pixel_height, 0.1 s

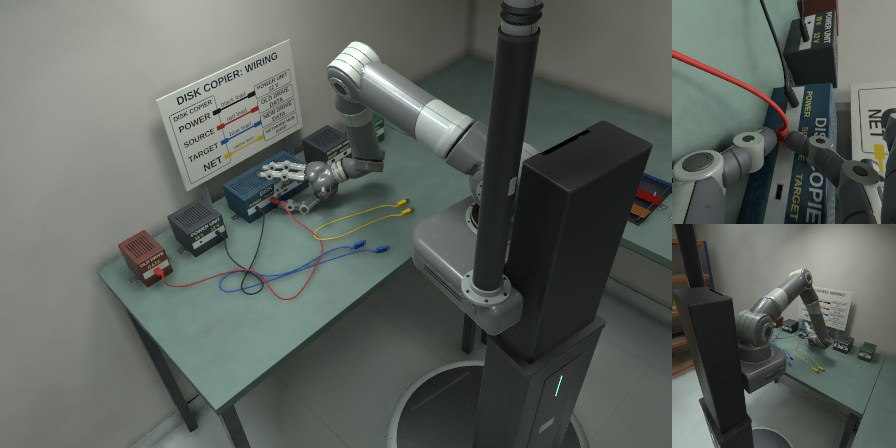R -251 1031 1275, -93 36 -8, -37 -91 18, 8, tips 0 -20 176, 30 102 173, 0 12 177, -30 94 176. Base. Camera 1082, -6 67 74, 100 9 0

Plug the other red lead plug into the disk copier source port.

R283195056500500500507t500497499i500506496m500505500r500507496 B500500500
